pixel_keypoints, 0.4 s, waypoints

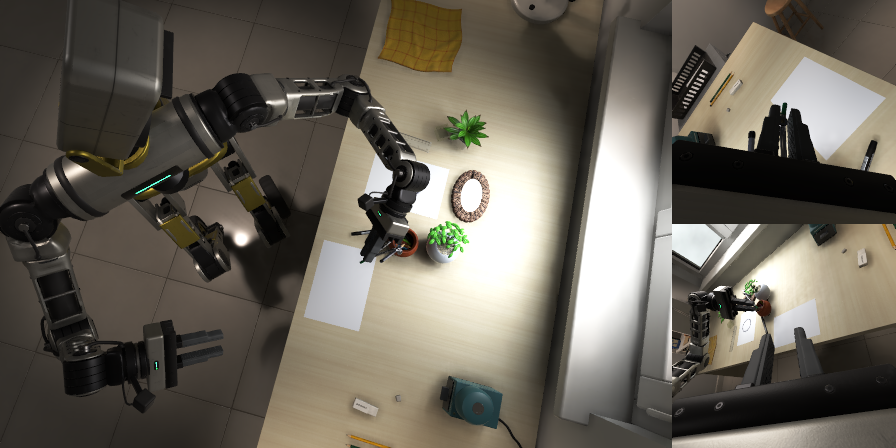R -228 226 747, 86 -7 50, -10 95 31, 25. L 73 70 908, -40 82 41, -27 -54 80, 11. Camera 1803, 0 -19 -98

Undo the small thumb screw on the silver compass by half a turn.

R354724461418679492411701503 L532532483504582492504591496
